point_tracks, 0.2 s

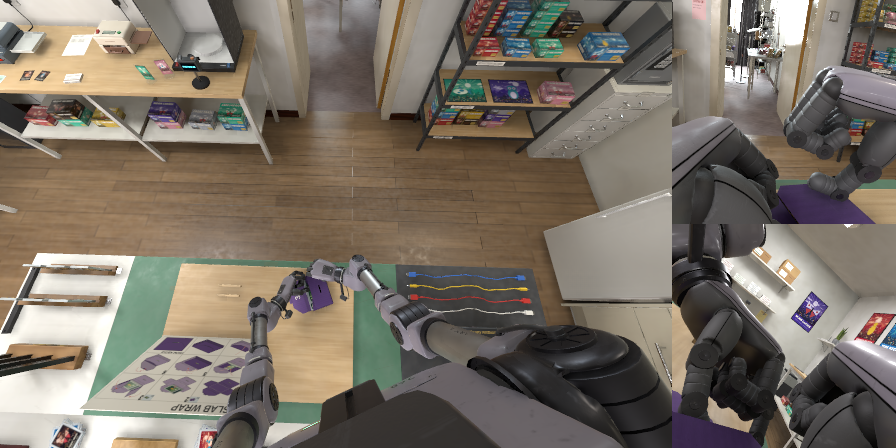R -114 208 952, -58 13 80, -78 -38 -50, 8, tips 15 19 108, 22 42 64, 5 40 64, -11 38 59, -27 36 54. L -120 250 958, 70 6 71, 11 98 -19, 0, tips 20 -32 123, 22 -42 64, 5 -40 63, -13 -77 121, -27 -36 54. Base. Camera 1026, 0 -33 -94
0: (323.4, 273.4, 0.856)
1: (310.9, 272.9, 0.959)
2: (305.5, 271.2, 0.945)
3: (0.015, 0.019, 0.108)
4: (0.022, 0.042, 0.064)
5: (0.005, 0.040, 0.064)
6: (-0.011, 0.038, 0.059)
7: (-0.027, 0.036, 0.054)
10: (282.7, 285.4, 0.872)
11: (307.2, 284.0, 0.956)
12: (306.7, 279.2, 0.960)
13: (0.020, -0.032, 0.123)
14: (0.022, -0.042, 0.064)
15: (0.005, -0.040, 0.063)
16: (-0.013, -0.077, 0.121)
17: (-0.027, -0.036, 0.054)
base: (0.000, 0.000, 0.000)

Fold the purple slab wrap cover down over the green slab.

0: (323.5, 273.6, 0.856)
1: (310.8, 273.1, 0.959)
2: (305.3, 271.3, 0.945)
3: (0.015, 0.018, 0.108)
5: (0.005, 0.040, 0.063)
6: (-0.011, 0.037, 0.059)
7: (-0.027, 0.036, 0.055)
10: (277.9, 285.9, 0.868)
11: (303.0, 285.3, 0.951)
12: (302.7, 280.4, 0.955)
13: (0.020, -0.033, 0.124)
14: (0.021, -0.042, 0.064)
16: (-0.014, -0.074, 0.120)
